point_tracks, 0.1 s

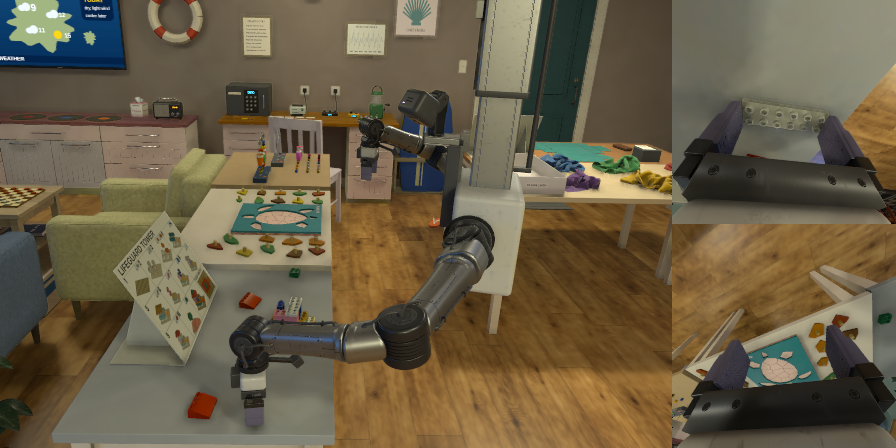R 124 -192 2023, -3 93 36, -25 34 -91, 94. L -184 404 1209, -2 94 35, 15 35 -92, 94. Base. Camera 832, 2 -93 -36
0: (369.6, 140.6, 1.981)
1: (370.9, 168.3, 2.075)
2: (365.0, 176.0, 1.972)
10: (251.4, 357.4, 1.166)
11: (253.7, 420.1, 1.156)
12: (253.1, 386.5, 1.261)
base: (0.000, 0.000, 0.000)

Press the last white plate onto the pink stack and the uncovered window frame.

0: (369.6, 140.5, 1.981)
1: (370.9, 168.3, 2.075)
2: (365.1, 176.0, 1.972)
10: (251.5, 357.5, 1.166)
11: (253.7, 413.8, 1.175)
12: (253.2, 391.9, 1.243)
